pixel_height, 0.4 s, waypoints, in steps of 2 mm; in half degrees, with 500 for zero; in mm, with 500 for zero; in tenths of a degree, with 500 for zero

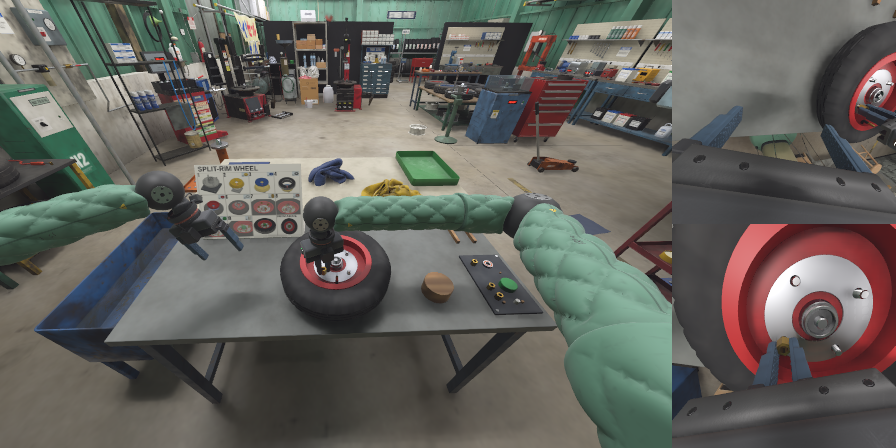R -36 540 444, 0 100 0, 91 0 42, 16. L -323 459 442, 34 94 1, 94 -34 -1, 110. Base. Camera 1427, 0 63 77, 100 0 0

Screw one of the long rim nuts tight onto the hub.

R323268443500609500484 L220250484500500500500 B500500500
